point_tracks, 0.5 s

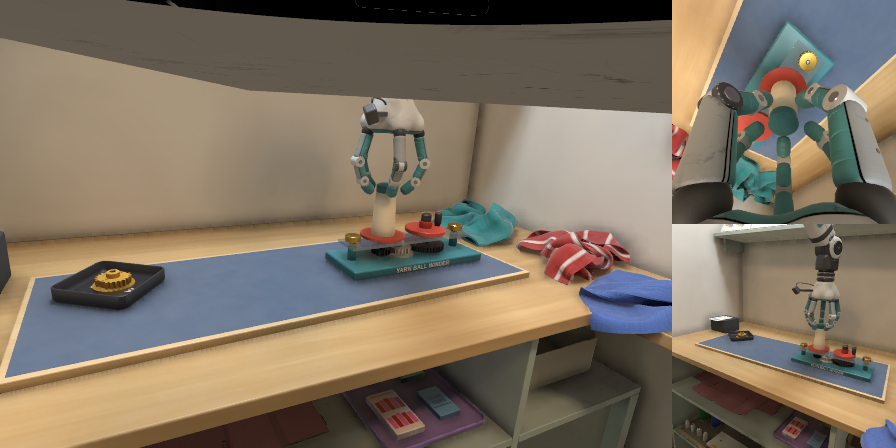R 86 -68 731, -6 96 27, -17 -28 94, 50, tips 0 -33 147, 31 -10 147, 19 26 147, -20 26 147, -31 -10 147. Camera 289, 5 -96 -27
0: (391.6, 111.7, 0.699)
1: (391.3, 187.7, 0.699)
2: (379.7, 180.0, 0.764)
3: (0.000, -0.033, 0.147)
4: (0.031, -0.010, 0.147)
5: (0.019, 0.026, 0.147)
6: (-0.020, 0.026, 0.147)
7: (-0.031, -0.010, 0.147)

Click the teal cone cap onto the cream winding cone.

0: (404.7, 85.7, 0.678)
1: (407.5, 165.5, 0.664)
2: (388.8, 157.1, 0.758)
3: (0.000, -0.049, 0.147)
4: (0.046, -0.015, 0.147)
5: (0.029, 0.039, 0.147)
6: (-0.029, 0.040, 0.147)
7: (-0.047, -0.015, 0.147)
